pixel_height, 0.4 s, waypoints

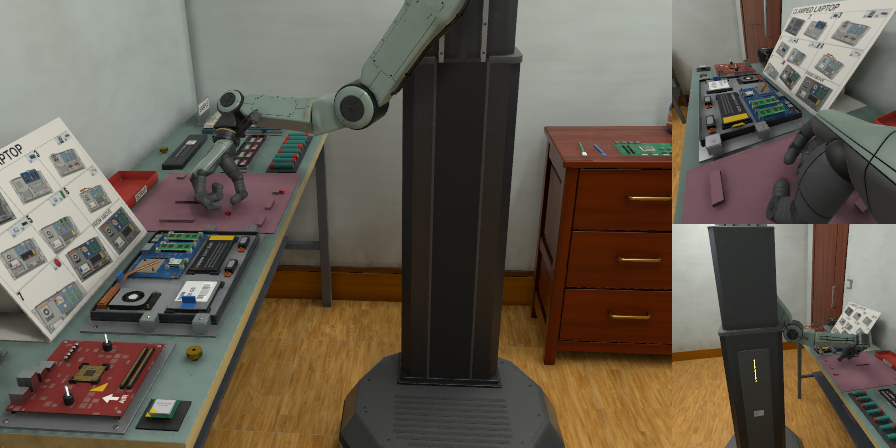R -271 598 1419, 33 85 -41, -79 0 -62, 12, tips 22 34 129, 23 78 131, 8 52 89, -14 49 80. Base. Camera 618, -1 41 91, 100 4 0

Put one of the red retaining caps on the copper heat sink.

R227215000500496500501t500499500i499500500m499500500r500500499 B500500500
